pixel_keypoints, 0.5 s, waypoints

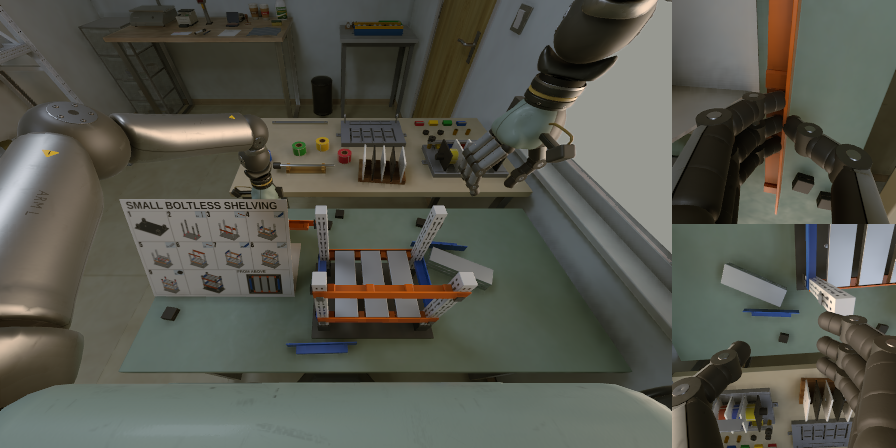R 303 -85 444, 0 63 78, -100 0 0, 59, tips 0 -40 145, 23 37 147, 0 37 146, -23 37 146. L -210 -17 762, 0 68 73, 3 -73 68, 0, tips 0 8 143, 23 -6 145, 0 -6 146, -23 -6 146. Base. Head 0 52. Camera 1417, 0 -62 -79

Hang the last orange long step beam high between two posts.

R696343500675434500632434500t500500500i500501500m500500500r500500500 L469400337474453356473459352t500469478i500517491m500521489r500518491 B500500500
